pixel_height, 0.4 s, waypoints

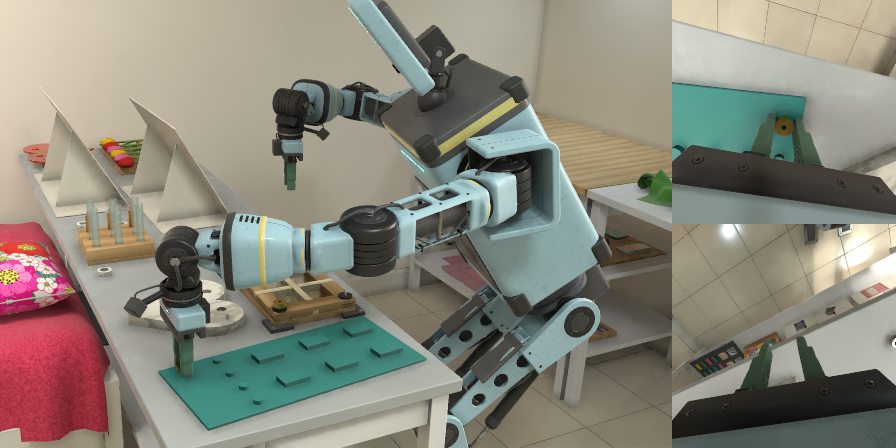R -101 620 2019, 0 100 0, 21 0 -98, 35. L -239 708 1233, 0 100 0, -45 0 89, 24. Base. Camera 727, 1 34 94, 100 -3 0

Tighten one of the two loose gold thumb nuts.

R289185105500474500502 L182349046500500500476 B500500500
